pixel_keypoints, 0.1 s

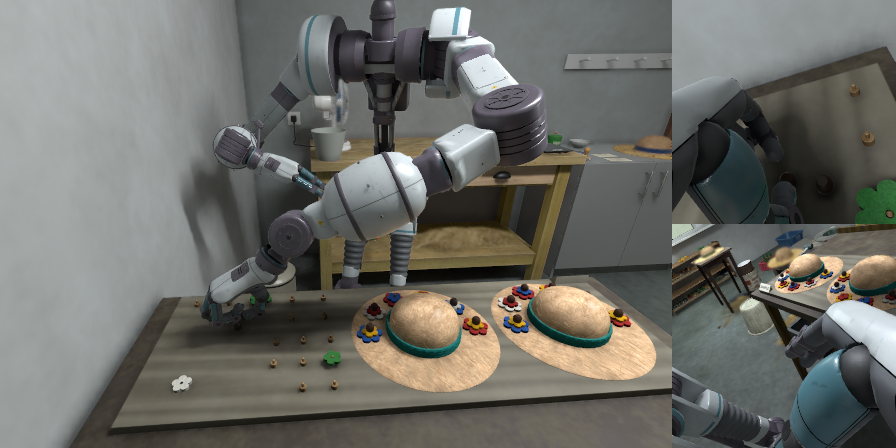R -83 -126 1097, 58 34 74, 65 35 -67, 119, tips 21 -14 152, 30 130 154, 6 130 155. L -214 211 757, -8 86 51, 92 -13 37, 13, tips 24 -35 133, 26 -82 135, 9 -54 93. Base. Camera 541, -1 -91 -41

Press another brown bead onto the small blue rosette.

R446412500t500500500 L397587507410648508392654505t500500500i501499500m500500500 B500500500
